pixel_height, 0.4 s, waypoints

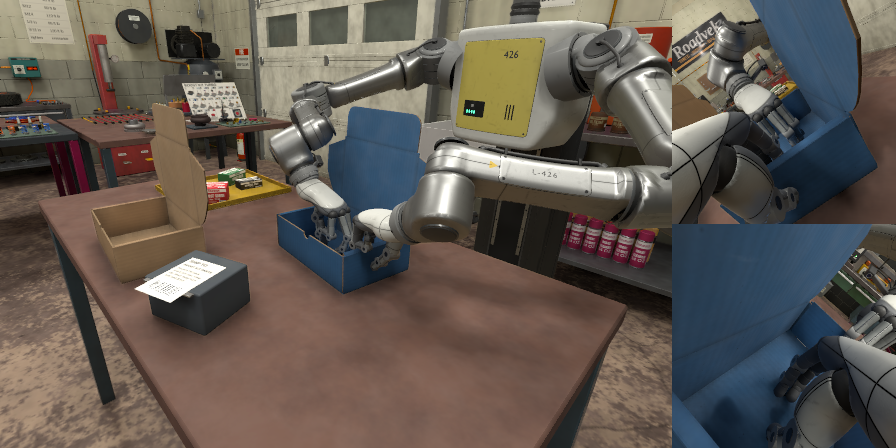R -6 366 777, 1 100 -2, 77 -2 -64, 31, tips 15 28 132, 25 74 134, 7 78 135, -11 44 70. L 69 334 636, -16 95 28, 53 32 -78, 7, tips 17 -40 132, 25 -63 134, 6 -63 134, -12 -48 62. Base. Camera 383, 0 38 93, 100 -1 0

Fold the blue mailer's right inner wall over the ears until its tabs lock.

R331248003501500499507t499496501i500504501m500500500r500500500 L369269029499500493494t500498499i500499500m500499500r501501499 B500500500
